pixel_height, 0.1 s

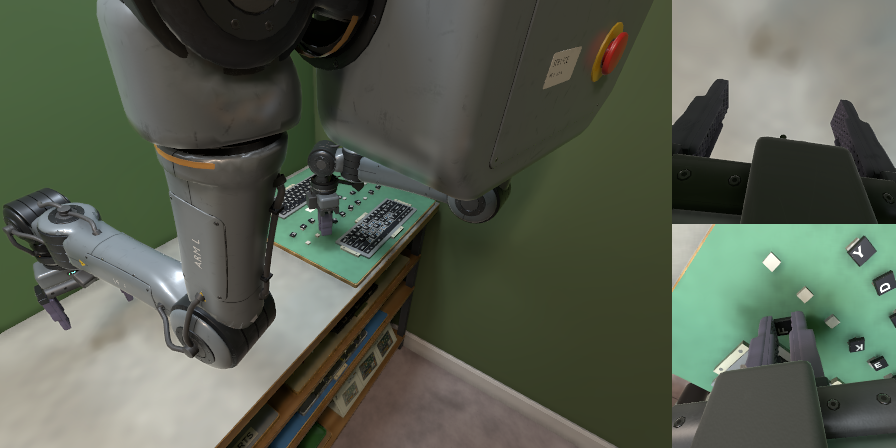R -29 552 748, -1 100 0, -31 0 95, 15. L -453 502 430, 0 100 0, 76 0 65, 94. Base. Camera 606, 0 58 81, 100 0 0

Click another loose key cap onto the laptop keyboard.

R341224056501520499493 L096305104 B500500500
